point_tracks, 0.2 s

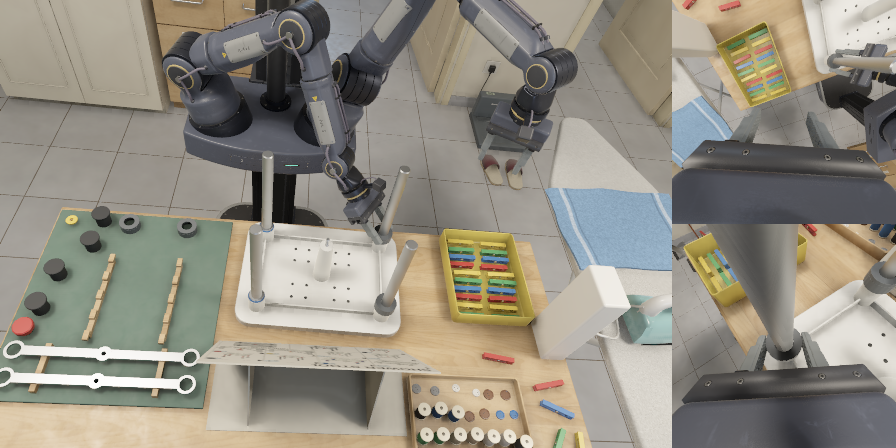R 120 22 1238, 51 77 39, -52 64 -57, 49. L 349 -135 1022, -13 60 79, -89 -42 18, 66. Base. Camera 1061, 13 -60 -79
0: (358.7, 194.8, 1.192)
1: (387.6, 223.1, 1.258)
2: (375.2, 240.3, 1.219)
10: (523.6, 115.8, 0.927)
11: (479.9, 151.7, 1.029)
12: (518.2, 167.8, 1.014)
base: (0.000, 0.000, 0.000)

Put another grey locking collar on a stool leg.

0: (358.6, 195.4, 1.194)
1: (386.1, 225.6, 1.256)
2: (376.5, 238.8, 1.226)
10: (523.6, 115.7, 0.927)
11: (479.9, 151.7, 1.029)
12: (518.2, 167.7, 1.014)
